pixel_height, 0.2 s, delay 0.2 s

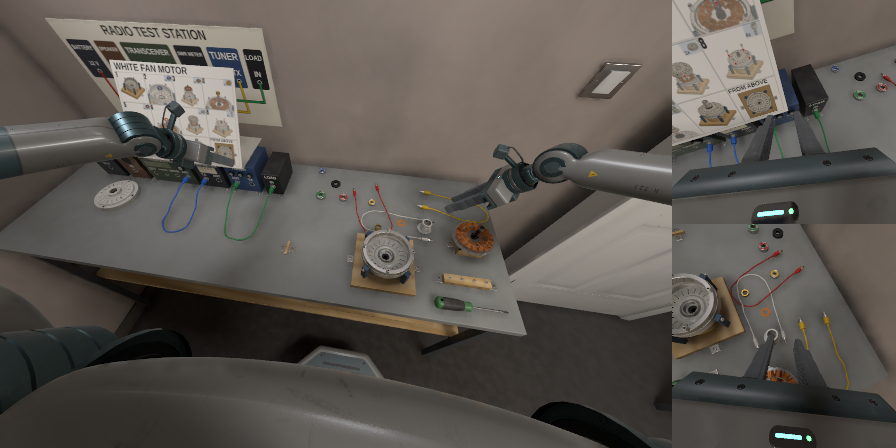R 363 524 457, -38 87 32, 66 0 76, 37. L -360 461 584, 21 75 63, 95 1 -32, 37. Base. Camera 660, 0 81 59, 100 0 0

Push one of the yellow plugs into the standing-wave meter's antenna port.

R445199087501501500500 L223160200500500500500 B500500500
